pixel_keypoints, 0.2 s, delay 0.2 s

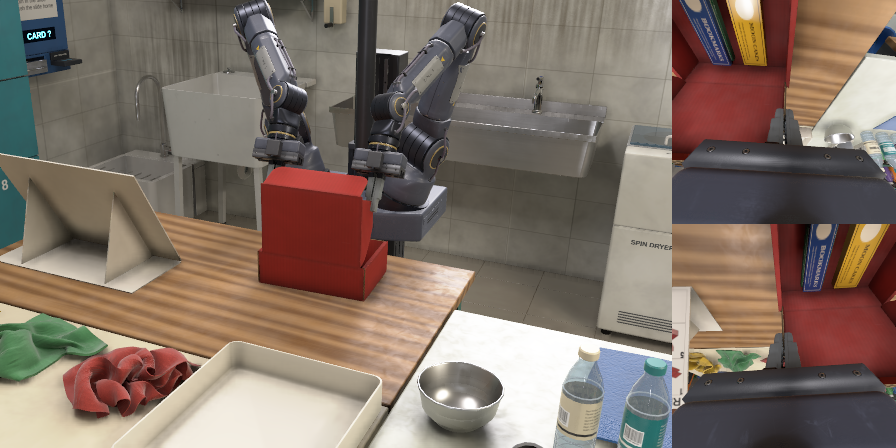R -147 -73 1687, -16 98 -12, 95 13 -28, 2. L 77 -39 1609, -20 98 -10, 92 15 -35, 2. Base. Camera 751, 2 -93 -36

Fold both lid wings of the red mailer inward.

R442376500431450499438452501 L545393499538473500531472499 B500500500
